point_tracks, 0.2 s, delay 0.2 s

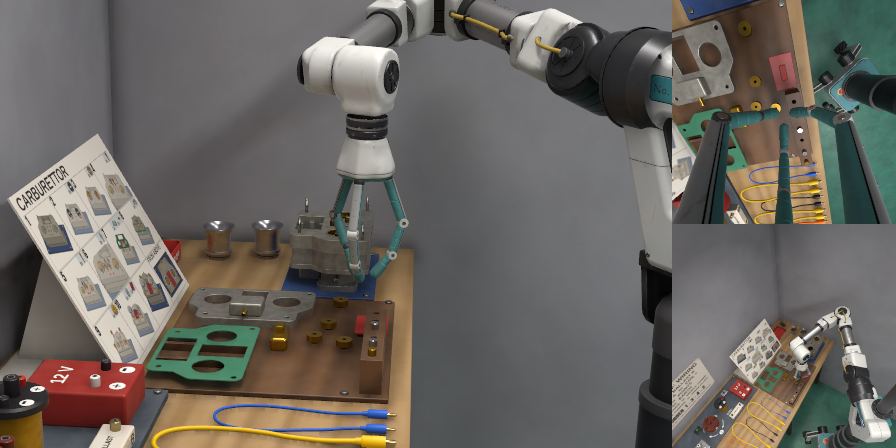R 40 69 1648, -2 96 29, 68 22 -70, 20, tips 0 -16 199, 14 8 199, -14 8 199. Base. Camera 644, 2 -96 -28
0: (364.1, 191.3, 1.614)
1: (352.6, 266.7, 1.662)
2: (371.3, 273.5, 1.634)
3: (0.000, -0.016, 0.199)
4: (0.014, 0.008, 0.199)
5: (-0.014, 0.008, 0.199)
base: (0.000, 0.000, 0.000)

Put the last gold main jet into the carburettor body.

0: (368.3, 218.1, 1.521)
1: (356.1, 297.5, 1.569)
2: (376.1, 305.0, 1.541)
4: (0.014, 0.009, 0.199)
